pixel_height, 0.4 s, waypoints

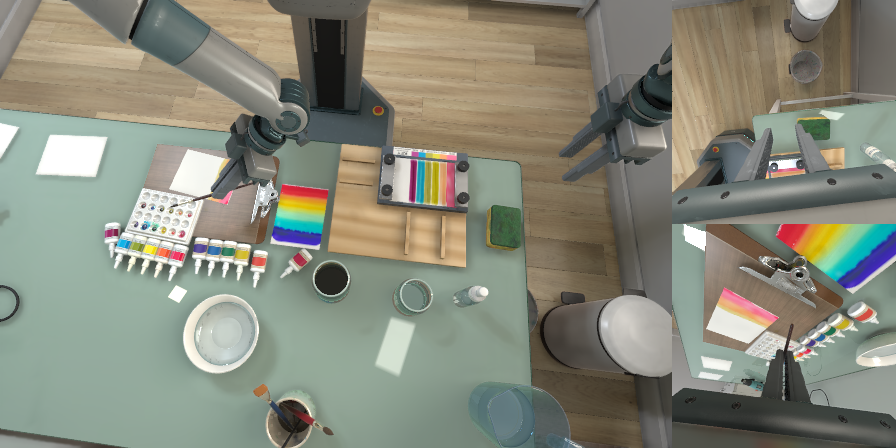R -253 668 298, -65 71 -27, 30 -8 -95, 5. L 439 592 317, 0 100 0, -8 0 -100, 40. Base. Camera 770, -1 95 32, 100 1 0

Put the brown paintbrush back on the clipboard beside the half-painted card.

R210193038505499509495 L569163178 B500500500
